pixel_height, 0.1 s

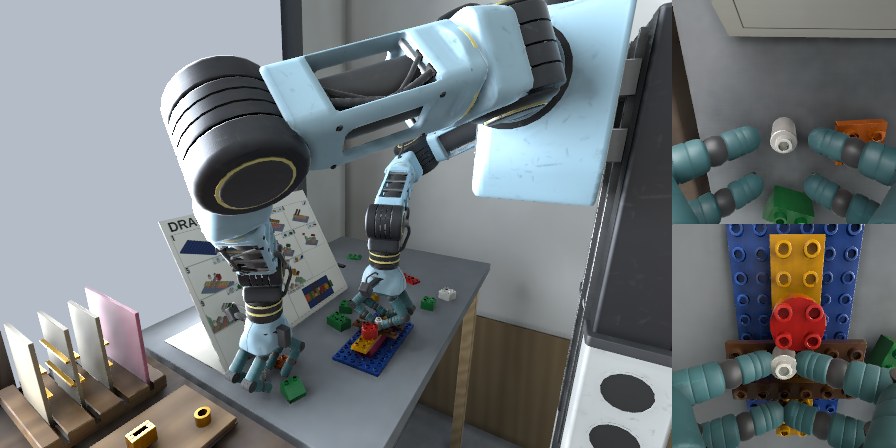R 94 384 627, 0 100 0, -86 0 52, 10, tips 19 -13 109, 19 13 109, -19 6 106, -19 -7 106. L -118 422 503, 0 100 0, 54 0 84, 28, tips 19 22 109, 19 -22 109, -19 -22 109, -19 22 109. Base. Camera 421, 0 26 97, 100 0 0

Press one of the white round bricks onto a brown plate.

R381327032500500500490t500505497i500492495m500499499r500501499 L268382000500500500501t500499500i500500500m500500500r500500500 B500500500
